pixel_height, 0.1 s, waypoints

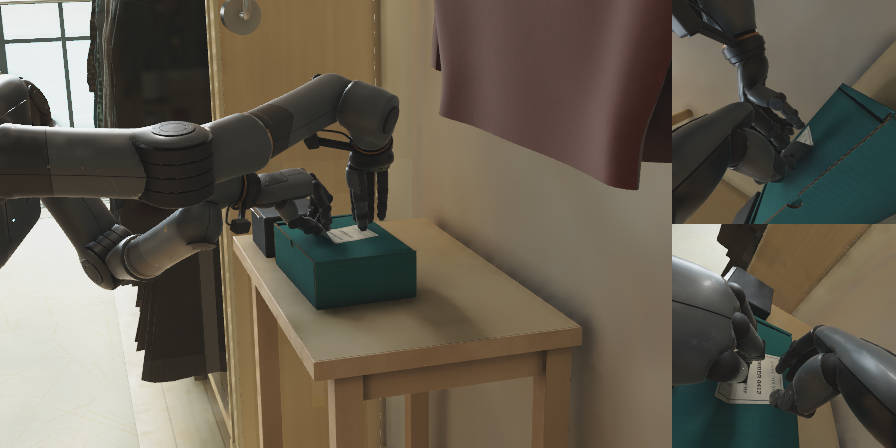R 32 406 1527, 0 100 5, 4 -5 100, 22, tips 16 28 124, 25 66 125, 6 66 125, -14 66 121. L -39 412 1508, 40 78 48, -79 56 -26, 0, tips 18 -40 123, 24 -54 125, 6 -53 123, -13 -50 121. Base. Camera 511, -1 26 96, 100 3 0

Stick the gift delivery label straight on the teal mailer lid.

R360225089500501501501t500500500i500500500m500500500r500500500 L318223101498500506501t500490497i500506498m500502499r500501500 B500500500
